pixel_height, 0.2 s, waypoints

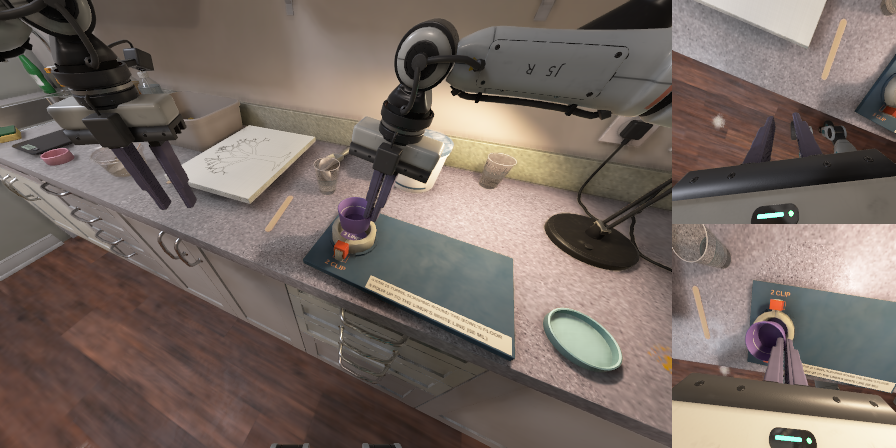R 73 301 334, -12 99 6, 88 14 -46, 4. L -290 256 318, 0 100 0, 99 0 12, 34. Base. Head 0 45. Camera 413, 0 71 71, 100 0 0

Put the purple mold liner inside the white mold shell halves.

R371214104500500500496 B500500500
